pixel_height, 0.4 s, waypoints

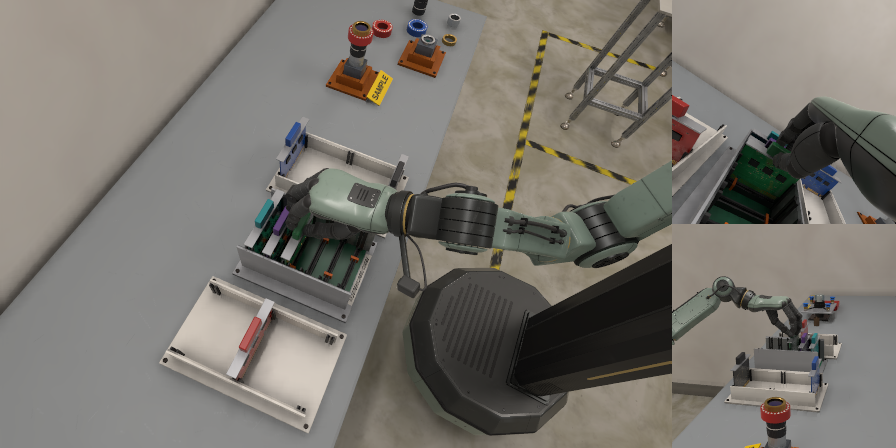R -2 566 311, -46 87 17, -80 -49 35, 8, tips 19 43 149, 27 69 151, 4 70 151, -16 61 146. Camera 698, 8 87 48, 100 -9 0

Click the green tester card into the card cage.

R301230104501499500492t504520493i499482494m501492497r500500500
